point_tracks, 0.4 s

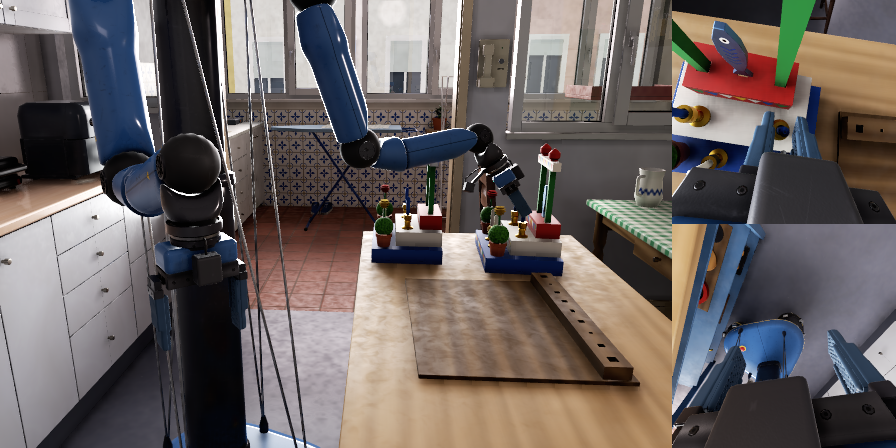R -180 140 719, 0 96 27, -83 15 -54, 94. L 488 -37 1382, 57 81 14, -15 27 -95, 23. Base. Camera 495, 0 -96 -27
0: (194.9, 242.1, 0.686)
1: (240.6, 316.1, 0.750)
2: (159.2, 338.1, 0.688)
10: (498.5, 170.7, 1.365)
11: (524.4, 210.7, 1.362)
12: (521.3, 206.6, 1.403)
base: (0.000, 0.000, 0.000)

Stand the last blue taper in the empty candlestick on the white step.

0: (194.9, 242.1, 0.686)
1: (240.5, 316.1, 0.750)
2: (159.2, 338.1, 0.688)
10: (494.7, 164.9, 1.362)
11: (520.6, 205.0, 1.359)
12: (517.6, 201.1, 1.400)
